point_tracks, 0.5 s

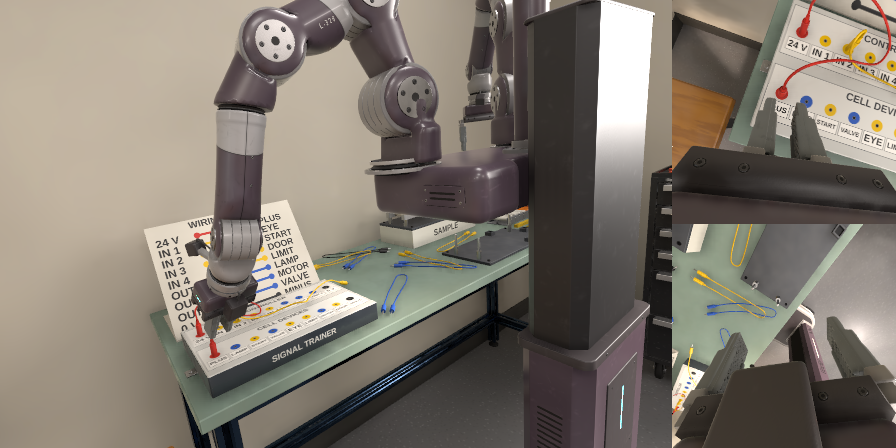R 456 -248 1124, 12 97 22, 98 -8 -19, 94. L -218 188 663, -31 75 58, 71 -22 67, 21. Base. Camera 1240, -12 -97 -22
0: (479.0, 104.2, 1.098)
1: (461.2, 146.1, 1.135)
2: (499.6, 141.8, 1.113)
10: (226.3, 282.4, 0.593)
11: (227.4, 320.4, 0.677)
12: (207.0, 329.3, 0.649)
base: (0.000, 0.000, 0.000)

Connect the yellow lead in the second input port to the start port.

0: (479.1, 104.2, 1.098)
1: (461.2, 146.2, 1.135)
2: (499.6, 141.8, 1.113)
10: (226.8, 243.8, 0.617)
11: (245.6, 294.0, 0.685)
12: (223.6, 297.4, 0.675)
